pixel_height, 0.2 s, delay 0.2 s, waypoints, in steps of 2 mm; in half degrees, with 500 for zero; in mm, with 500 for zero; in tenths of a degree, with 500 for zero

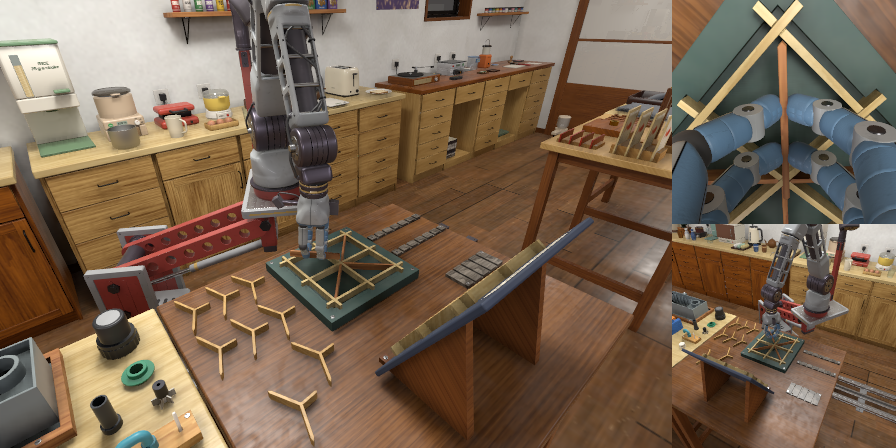R -61 474 690, -4 100 1, 11 0 99, 0, tips 19 -7 146, 18 8 147, -18 8 146, -18 -7 146. Base. Camera 1335, -1 50 86, 100 2 0

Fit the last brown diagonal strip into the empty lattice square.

R312252429500500500500t500513494i500479489m500482491r500519490 B500500500
